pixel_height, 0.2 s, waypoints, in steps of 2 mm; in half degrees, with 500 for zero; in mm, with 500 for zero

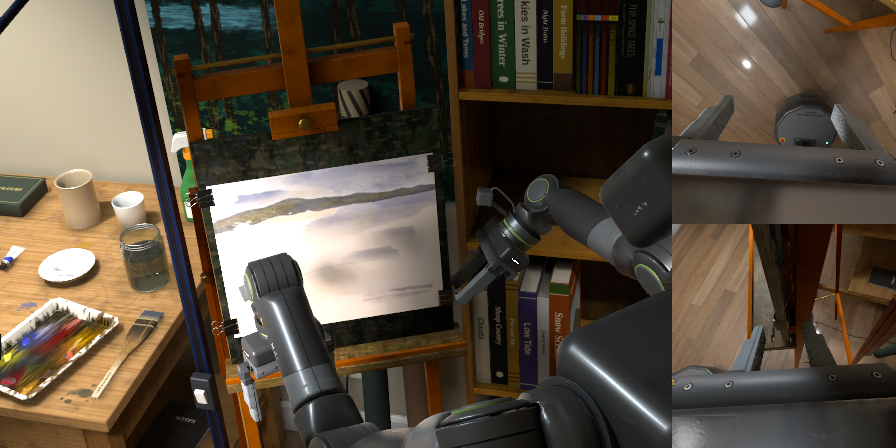R 91 1110 1494, -73 67 -14, -12 7 99, 42. L -179 1090 1240, 0 100 0, 89 0 46, 110. Camera 2138, -6 54 84, 99 10 0

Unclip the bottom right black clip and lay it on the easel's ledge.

R460288514500500500460 L292395524500500500500
